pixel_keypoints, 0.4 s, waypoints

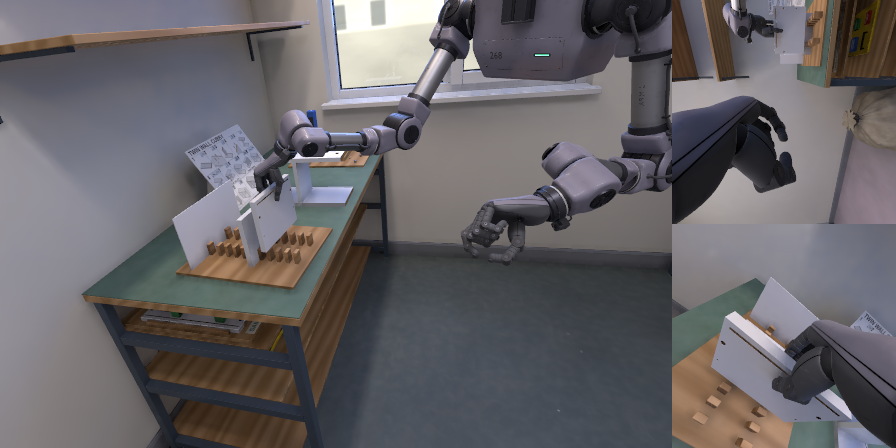R -187 -79 1081, 11 88 47, -96 -3 28, 10, tips 15 34 124, 21 59 125, 5 58 125, -12 56 122, -30 55 109. L 260 62 659, -51 83 -22, 81 38 -44, 6, tips 16 -31 108, 22 -62 110, 5 -43 74, -11 -40 66, -27 -38 59. Base. Camera 1417, -11 -88 -47

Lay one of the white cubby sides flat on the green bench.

R420317461425381476419380468t505536481i498478490m500490495r501494497l500499500 L671468500652556498634545502t500501500i500500500m500500500r500500500l500500500 B500500500
